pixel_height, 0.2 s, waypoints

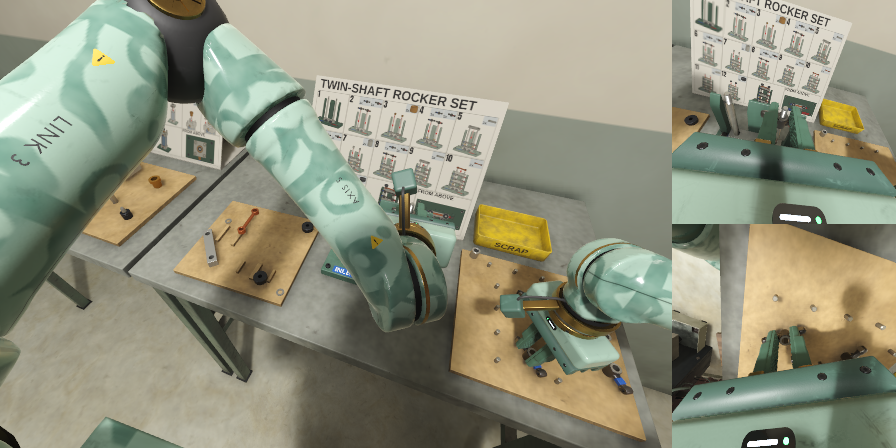R 313 483 177, 0 100 -1, -13 1 99, 17. L 121 326 342, 27 35 90, 96 1 -29, 17. Base. Camera 523, 0 72 69, 100 0 0

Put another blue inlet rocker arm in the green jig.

R529350040500500500496 L406224159500500500492
